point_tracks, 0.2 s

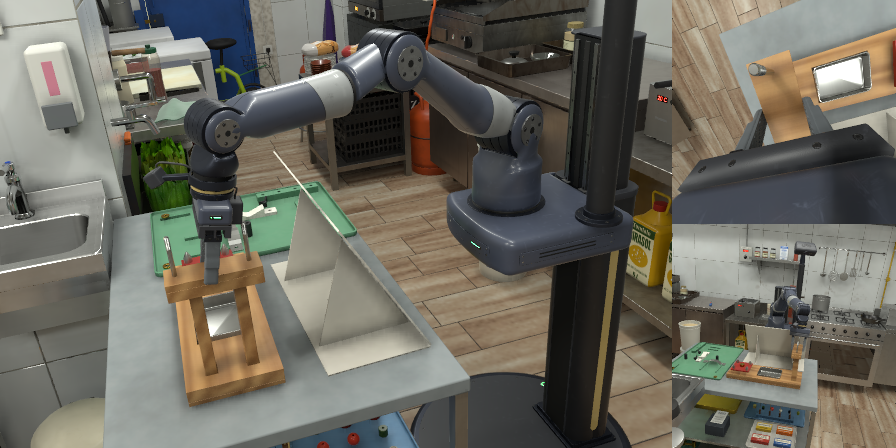R -197 66 988, -11 92 38, -28 -40 87, 53. Base. Camera 1556, -8 -90 -43
0: (211.1, 193.4, 0.943)
1: (210.6, 276.9, 0.956)
2: (205.7, 255.3, 1.020)
base: (0.000, 0.000, 0.000)

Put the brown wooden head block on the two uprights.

0: (212.3, 196.5, 0.945)
1: (211.4, 278.2, 0.963)
2: (207.1, 259.4, 1.018)
